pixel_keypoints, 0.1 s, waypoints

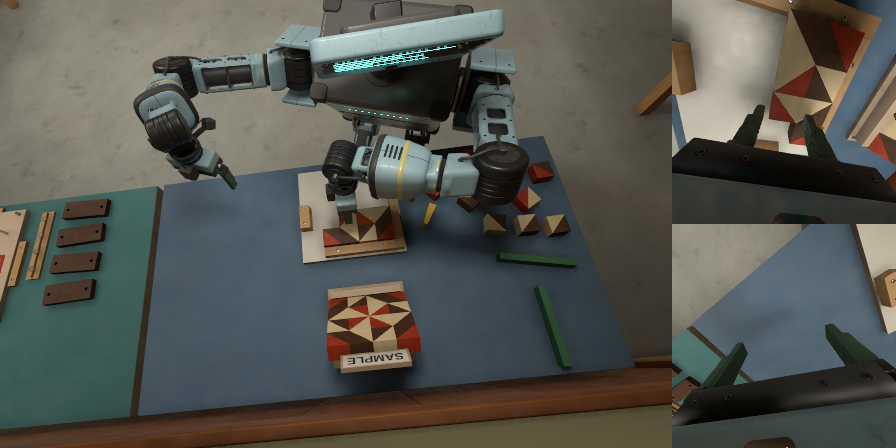R -324 -115 914, 9 37 92, 96 21 -18, 110. L 30 -38 931, 9 45 89, 8 88 -46, 53. Base. Camera 937, -9 -38 -92

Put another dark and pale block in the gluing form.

R354394501354426500398440500 L508443497512495503509459499 B500500500
